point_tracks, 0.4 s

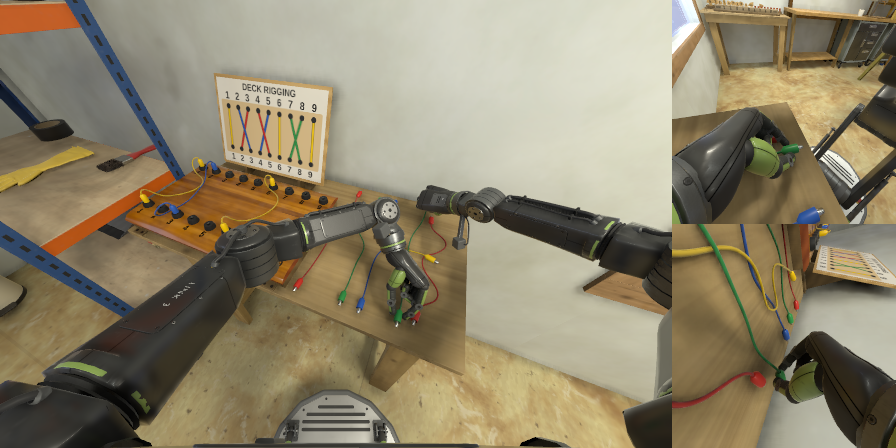R 297 -50 733, 26 7 96, -91 -32 27, 3, tips 15 34 124, 16 59 125, 7 44 68, -10 40 61, -21 40 55. L 141 194 497, -28 95 14, -91 -31 27, 3, tips 16 -34 124, 16 -60 124, 7 -45 63, -10 -43 56, -22 -42 51. Base. Head 0 46. Camera 526, 0 -69 -72
0: (431.2, 202.0, 0.617)
1: (429.2, 208.9, 0.730)
2: (422.2, 206.7, 0.736)
3: (0.015, 0.034, 0.124)
4: (0.016, 0.059, 0.125)
5: (0.007, 0.044, 0.068)
6: (-0.010, 0.040, 0.061)
7: (-0.021, 0.040, 0.055)
10: (416.3, 260.3, 0.480)
11: (393.3, 308.4, 0.500)
12: (403.7, 312.7, 0.494)
13: (0.016, -0.034, 0.124)
14: (0.016, -0.060, 0.124)
15: (0.007, -0.045, 0.063)
16: (-0.010, -0.043, 0.056)
17: (-0.022, -0.042, 0.051)
base: (0.000, 0.000, 0.000)
head: (-0.001, 0.800)

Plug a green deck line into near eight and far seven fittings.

0: (432.9, 180.5, 0.570)
1: (427.3, 196.9, 0.682)
2: (421.3, 193.6, 0.688)
3: (0.016, 0.043, 0.122)
4: (0.018, 0.049, 0.122)
5: (0.007, 0.044, 0.063)
6: (-0.010, 0.041, 0.058)
7: (-0.021, 0.041, 0.052)
10: (415.5, 241.6, 0.436)
11: (391.2, 291.2, 0.474)
12: (400.6, 294.5, 0.470)
13: (0.017, -0.042, 0.122)
14: (0.017, -0.053, 0.122)
17: (-0.021, -0.042, 0.051)
